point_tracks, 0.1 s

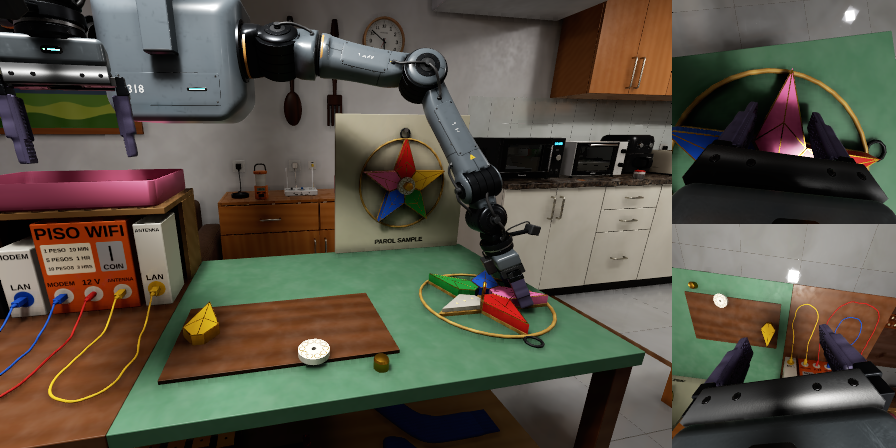R -317 -92 397, 6 97 25, -88 17 -45, 94. L 438 166 769, 46 87 18, -14 27 -95, 71. Base. Camera 396, 0 -96 -27
0: (53.9, 42.6, 0.367)
1: (134.0, 146.4, 0.423)
2: (20.6, 152.6, 0.372)
10: (498.6, 249.4, 0.748)
11: (525.1, 301.6, 0.725)
12: (509.8, 283.7, 0.812)
base: (0.000, 0.000, 0.000)

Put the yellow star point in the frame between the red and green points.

0: (53.6, 42.8, 0.367)
1: (133.8, 146.6, 0.423)
2: (20.3, 152.8, 0.372)
10: (498.9, 247.8, 0.746)
11: (525.4, 300.0, 0.724)
12: (510.0, 282.2, 0.811)
